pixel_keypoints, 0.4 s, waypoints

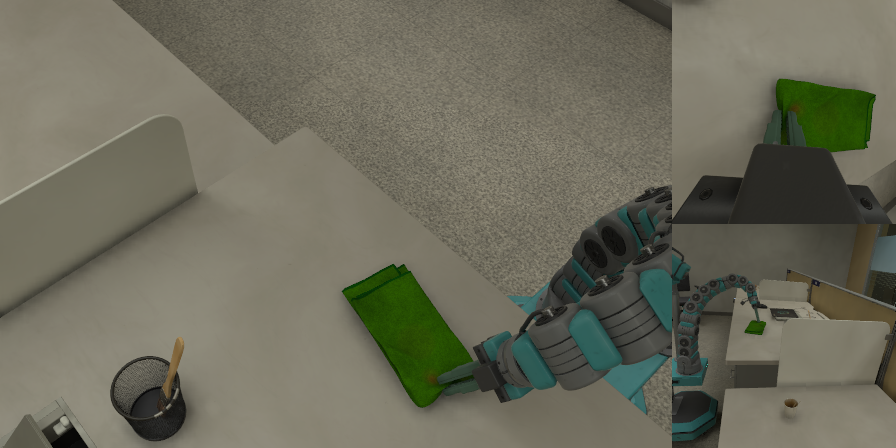R 165 231 1046, -50 36 79, -44 -89 13, 7. Camera 1851, 1 -59 -81

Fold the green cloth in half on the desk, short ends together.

R662675486615731483606709486
